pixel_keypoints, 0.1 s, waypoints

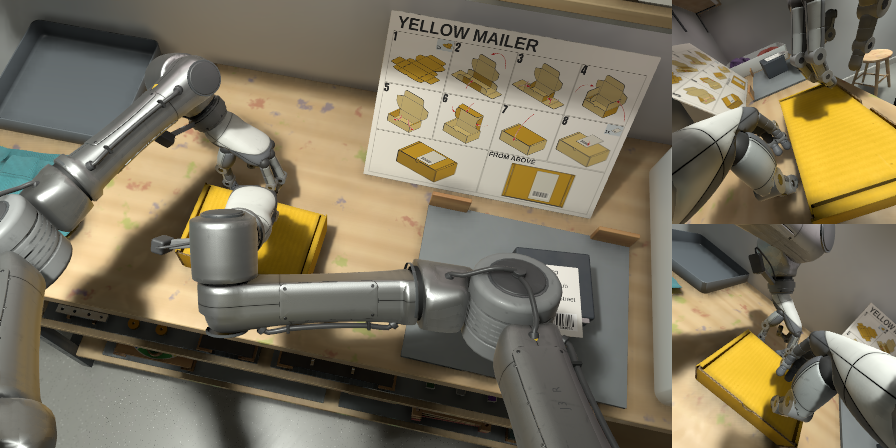R -133 20 919, -3 46 89, 16 -87 46, 30, tips 15 28 134, 25 73 135, 7 74 135, -11 43 70. L -150 -59 1052, -4 65 76, -99 -15 7, 39, tips 14 -23 134, 25 -79 136, 6 -78 135, -11 -43 71. Base. Camera 969, 2 -44 -90

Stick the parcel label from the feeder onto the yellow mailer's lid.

R482511435481570456487517449t500499500i500501500m500500500r500500500 L402353485393429487423436487t500499500i500500500m500500500r500500500 B500499500
